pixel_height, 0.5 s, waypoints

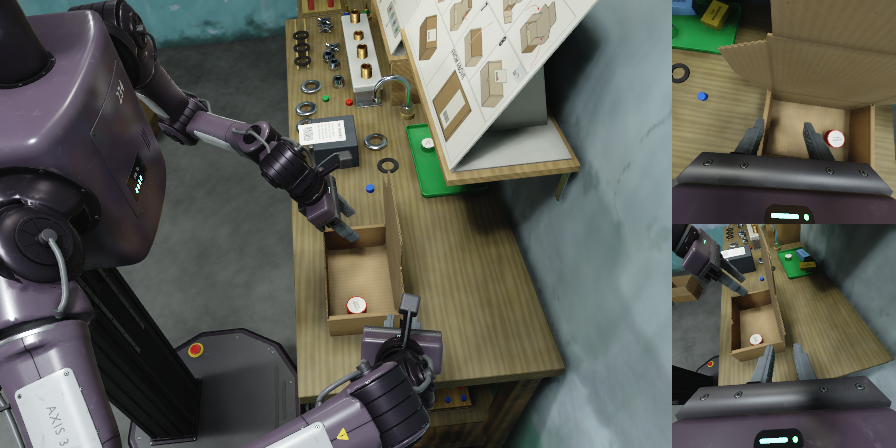R 50 738 396, 9 63 77, 99 0 -12, 27. L -32 788 648, 50 86 5, 11 0 -99, 55. Base. Camera 916, -6 77 63, 100 8 0

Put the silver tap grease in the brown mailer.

R401322178 L362165122501489499500 B500500500
